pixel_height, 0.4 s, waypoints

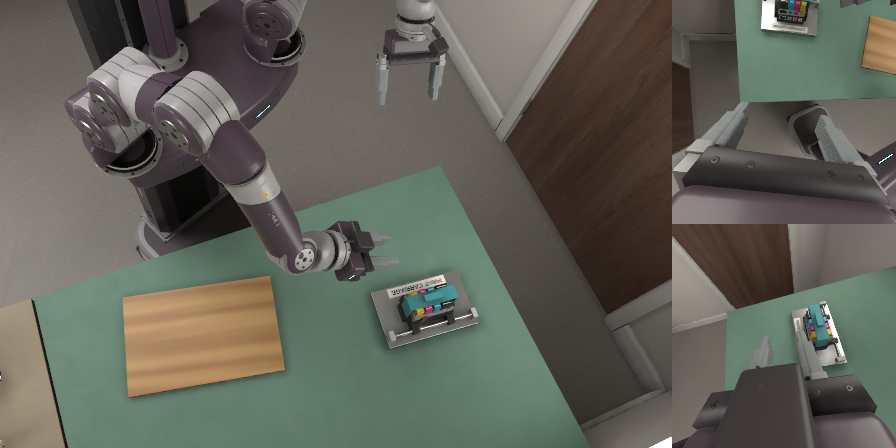R 195 1036 422, 78 57 25, 30 1 -95, 36. L 233 953 717, 7 90 -43, -98 -1 -18, 94. Base. Camera 1234, 9 91 41, 100 -10 0

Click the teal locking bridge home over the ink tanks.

done
